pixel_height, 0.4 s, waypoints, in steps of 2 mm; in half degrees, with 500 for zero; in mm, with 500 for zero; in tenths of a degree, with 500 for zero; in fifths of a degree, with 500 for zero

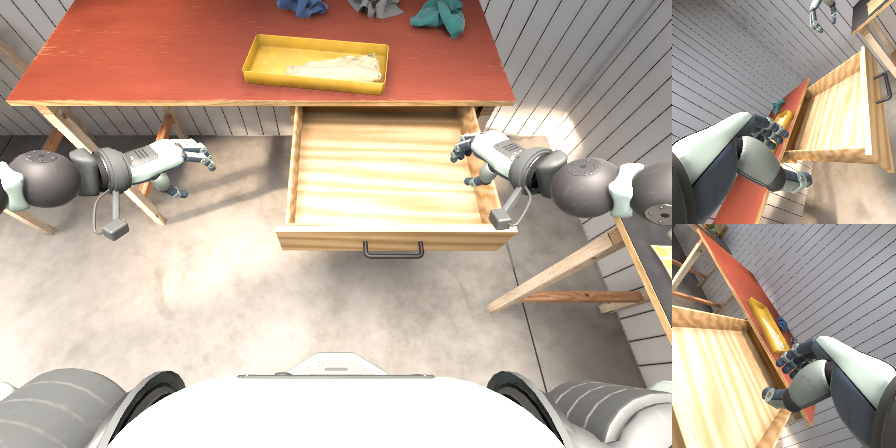R 220 451 348, -15 94 30, -39 -34 86, 32, tips 12 17 104, 18 61 106, 3 62 105, -10 62 102. L -247 461 334, 24 94 24, -68 34 -65, 55, tips 12 -5 104, 17 -73 105, 4 -73 105, -10 -73 102. Base. Head 0 62. Camera 1516, 0 88 47, 100 0 0

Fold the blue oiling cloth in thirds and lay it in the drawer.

R462167533500500500501t500500500i500501500m500500500 L194178527500500500501t500500500i500500500m500500500r500500500 B537581500 E501499
